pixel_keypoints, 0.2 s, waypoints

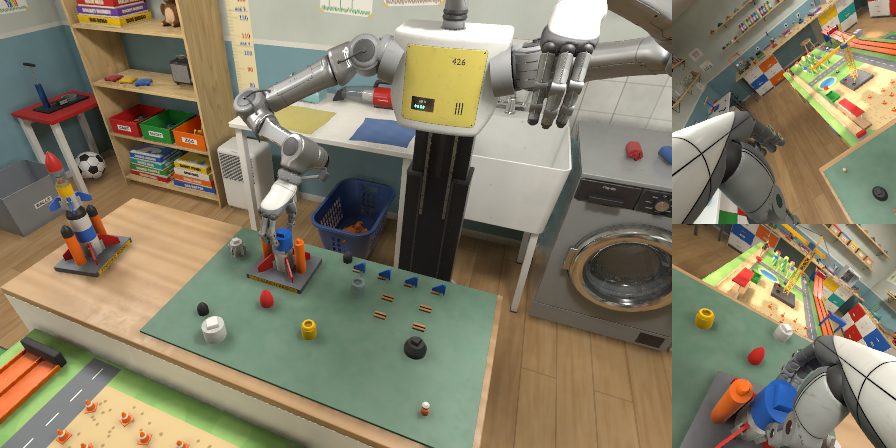R -146 31 1135, 1 81 59, -62 47 -63, 45, tips 13 19 134, 26 81 135, 7 80 135, -11 47 60. L 313 -185 640, 2 80 59, 39 -55 74, 104, tips 9 10 133, 25 -112 135, 7 -113 135, -11 -113 131. Base. Camera 830, -1 -81 -59

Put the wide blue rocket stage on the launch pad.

R441465506451513502438527510t498512498i499495499m500495498r500500500 L728188500705298500702339500 B500500500
